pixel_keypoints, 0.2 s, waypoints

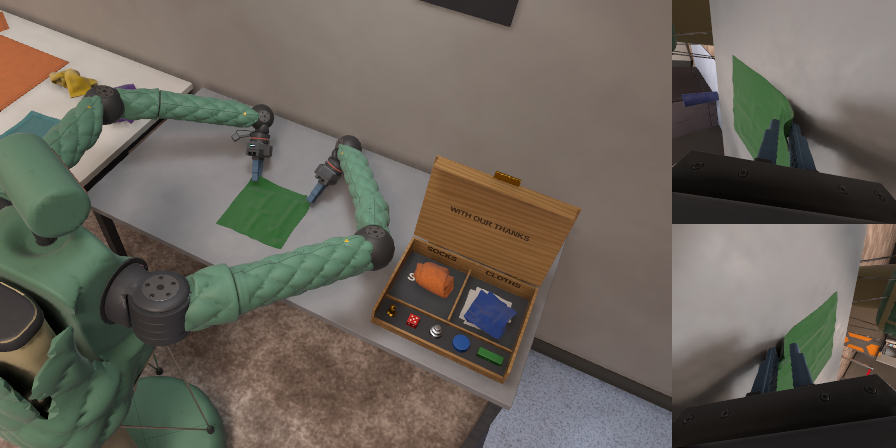R -81 -85 1908, -58 78 22, -27 7 -96, 18. L -274 -159 1958, -9 99 8, 26 -6 96, 15. Base. Camera 2258, 4 -63 -78

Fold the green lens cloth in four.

R497415504479457506475458501 L425375503424427506419427501 B500500500
